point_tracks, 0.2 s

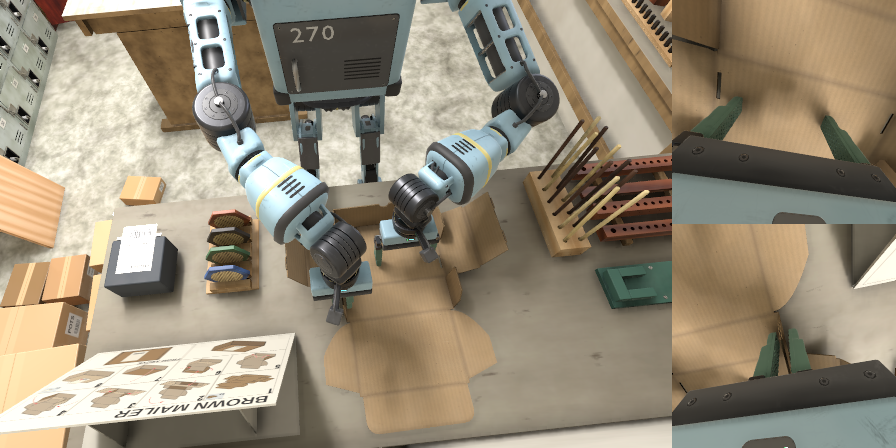R 14 163 798, 5 58 81, -99 12 -3, 14. L 156 76 885, 5 60 80, -99 13 -3, 106. Base. Camera 840, -4 -46 -89
0: (339.5, 274.2, 0.701)
1: (350.0, 300.5, 0.798)
2: (333.6, 302.6, 0.798)
10: (407.7, 225.0, 0.789)
11: (375.6, 259.4, 0.884)
12: (429.5, 252.3, 0.887)
base: (0.000, 0.000, 0.000)

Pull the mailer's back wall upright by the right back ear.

0: (340.1, 275.6, 0.700)
1: (348.7, 301.7, 0.799)
2: (335.2, 303.4, 0.798)
10: (407.1, 228.3, 0.804)
11: (375.8, 261.5, 0.900)
12: (428.9, 254.1, 0.903)
